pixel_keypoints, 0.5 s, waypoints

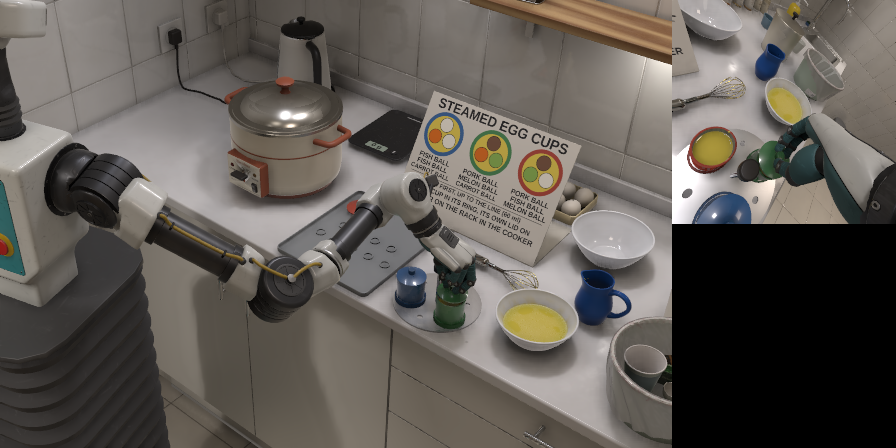R 230 118 1775, -1 81 59, 91 25 -33, 6, tips 16 37 123, 23 59 125, 6 57 125, -10 43 56, -22 42 51. Base. Camera 1236, 0 -81 -59

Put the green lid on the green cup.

R620522503609592503619596504t501508497i499494498m500498499r500499500l500500500 B500500500
